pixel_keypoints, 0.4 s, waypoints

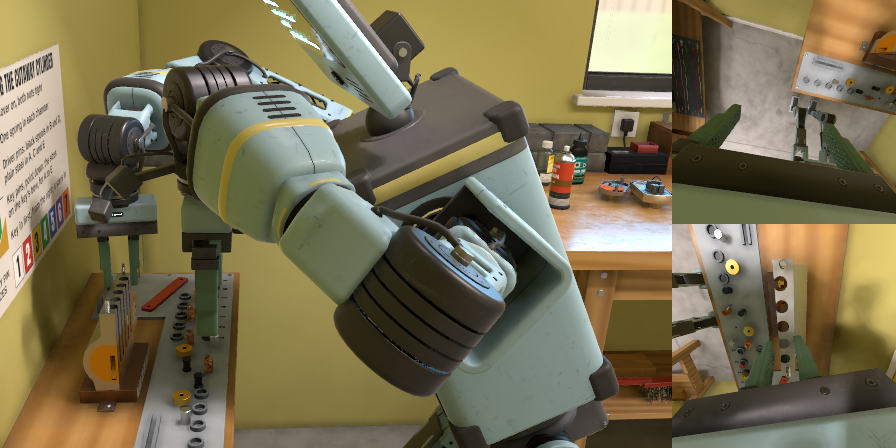R -321 79 1092, -4 94 33, -96 6 -27, 27. L -134 78 777, -5 94 34, -11 -34 93, 110. Base. Camera 608, 4 -94 -34

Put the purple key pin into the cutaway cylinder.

R280441492300555492270558494 L373446499377571500371650500 B500499500
